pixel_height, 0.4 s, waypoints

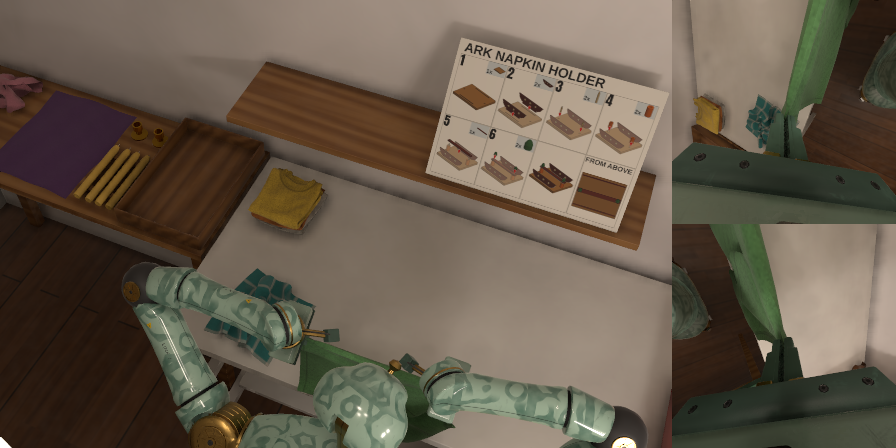R 228 1407 711, 17 89 42, 34 -45 82, 4. L -60 1409 830, 17 89 41, -34 45 -83, 3. Base. Camera 1648, 0 78 62, 100 -1 0

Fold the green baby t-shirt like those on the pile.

R450391242501500500497 L302337239500500500498 B541500500
